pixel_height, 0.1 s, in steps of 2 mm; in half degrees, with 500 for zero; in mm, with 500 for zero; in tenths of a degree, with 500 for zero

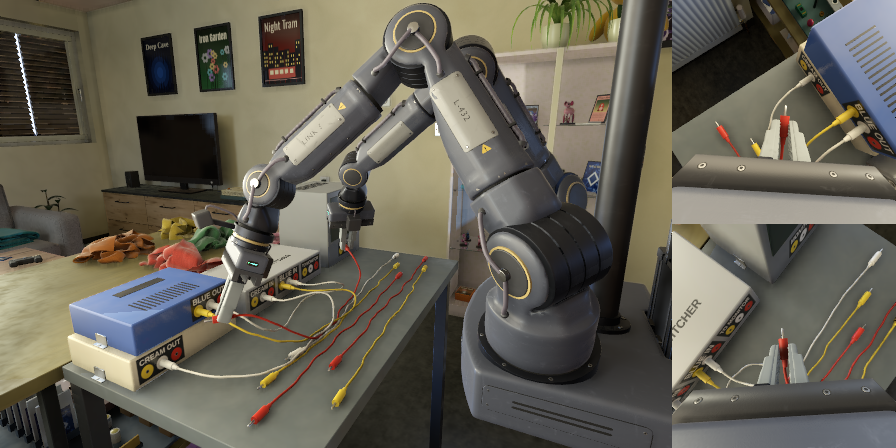R 22 301 999, -9 91 40, 97 0 23, 11. L -193 301 612, -37 91 -16, -39 0 92, 11. Base. Camera 1180, 0 24 97, 100 2 0

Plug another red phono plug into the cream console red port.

R336247440500482501489 L222312440501520500489 B500500500
